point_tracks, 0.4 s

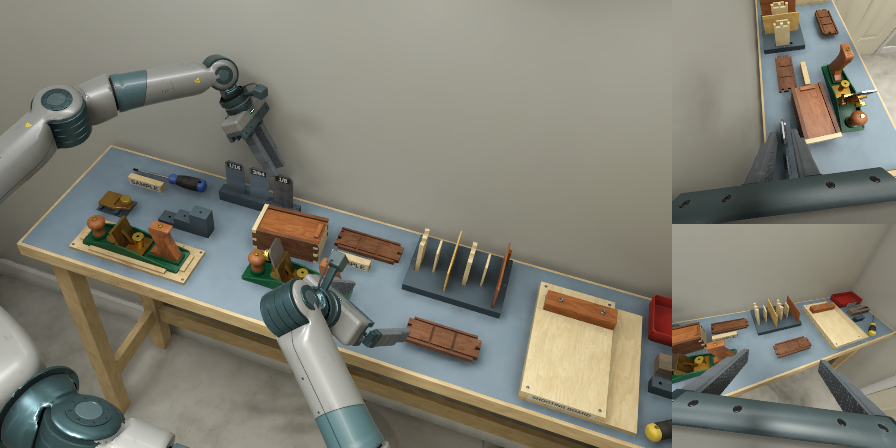R 68 154 1194, 52 12 84, 67 55 -49, 128. L -144 -135 1588, 43 76 50, -34 64 -69, 26. Base. Camera 1200, 4 -69 -72
0: (338.5, 308.4, 1.092)
1: (345.2, 284.5, 1.230)
2: (403.1, 335.9, 1.157)
10: (249.5, 124.0, 1.528)
11: (270.2, 171.7, 1.572)
12: (278.0, 160.3, 1.603)
base: (0.000, 0.000, 0.000)

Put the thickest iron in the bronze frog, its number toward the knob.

0: (339.0, 308.5, 1.093)
1: (345.6, 284.7, 1.231)
2: (403.5, 336.0, 1.157)
10: (258.1, 137.6, 1.546)
11: (278.4, 184.3, 1.590)
12: (285.9, 172.8, 1.621)
